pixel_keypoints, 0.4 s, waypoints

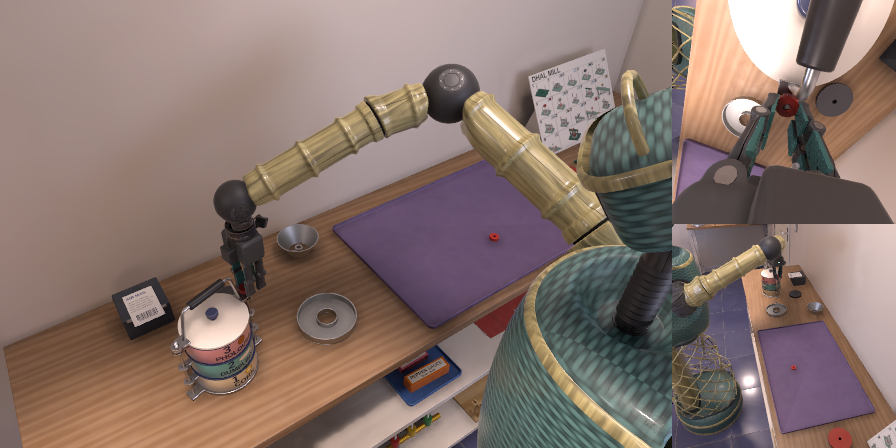R -197 131 1217, 3 77 64, -71 -44 56, 25. Base. Camera 1087, -3 -76 -65

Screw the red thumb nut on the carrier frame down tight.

R409532491415604484417576500 B500500500
